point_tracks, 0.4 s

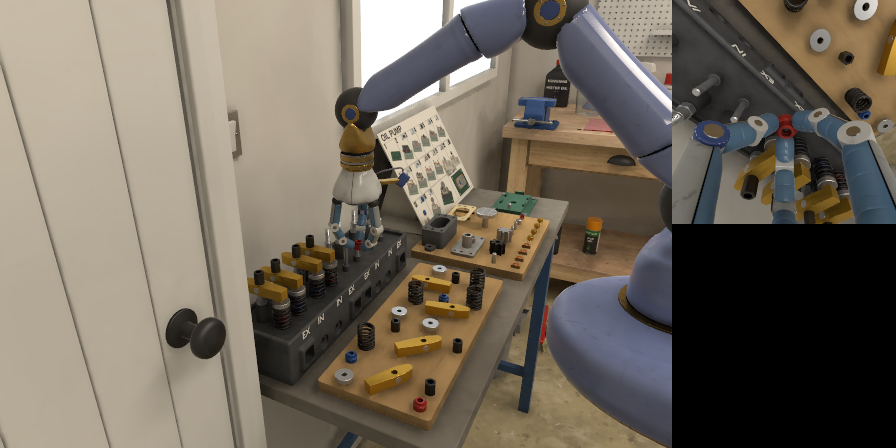R 41 34 982, 3 91 41, -26 40 -88, 14, tips 0 -14 145, 15 8 146, -11 7 145. Base. Camera 594, -3 -92 -40
0: (356.1, 181.2, 0.932)
1: (358.6, 236.9, 0.996)
2: (354.6, 244.5, 0.967)
3: (0.000, -0.014, 0.145)
4: (0.015, 0.008, 0.146)
5: (-0.011, 0.007, 0.145)
base: (0.000, 0.000, 0.000)

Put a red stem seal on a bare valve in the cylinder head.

0: (344.2, 175.8, 0.984)
1: (345.6, 230.3, 1.043)
2: (344.4, 234.5, 1.025)
3: (0.000, -0.004, 0.140)
4: (-0.003, -0.001, 0.136)
5: (0.002, 0.001, 0.138)
